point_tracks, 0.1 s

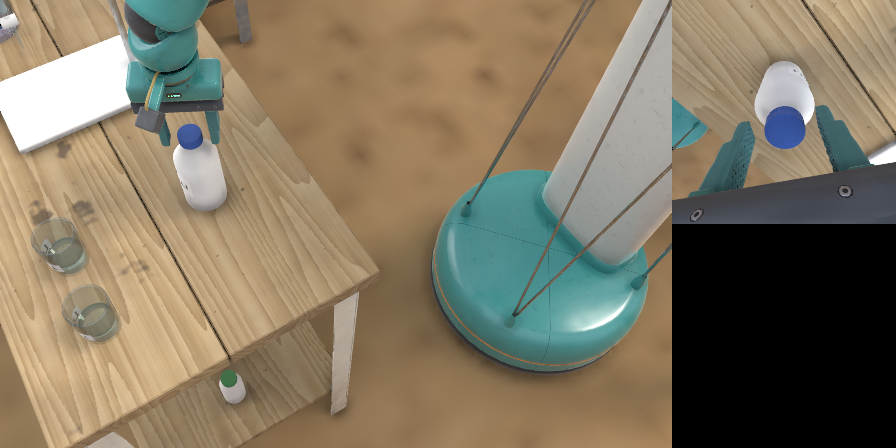R -199 -122 893, -2 50 87, -100 5 -5, 56. Camera 866, 2 -50 -87
0: (171.9, 71.7, 0.789)
1: (217.0, 132.2, 0.895)
2: (160.8, 134.7, 0.891)

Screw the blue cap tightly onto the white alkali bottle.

0: (171.2, 63.1, 0.779)
1: (215.8, 126.7, 0.885)
2: (158.7, 128.7, 0.880)
